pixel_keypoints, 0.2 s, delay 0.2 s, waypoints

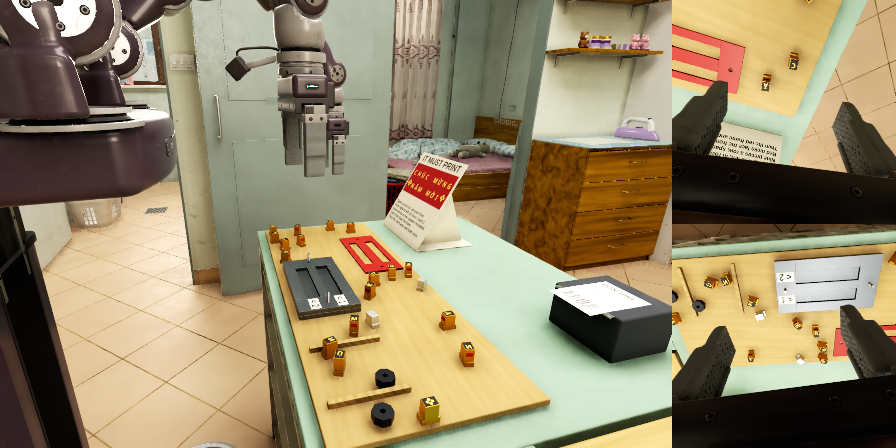R -50 -94 580, 0 95 32, -37 -30 88, 94. L -15 -151 995, 0 95 32, -37 -30 88, 94. Base. Camera 375, 0 -95 -32

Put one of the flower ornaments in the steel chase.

R463281498478416499455398499 L493342499486407499502418499 B539513431
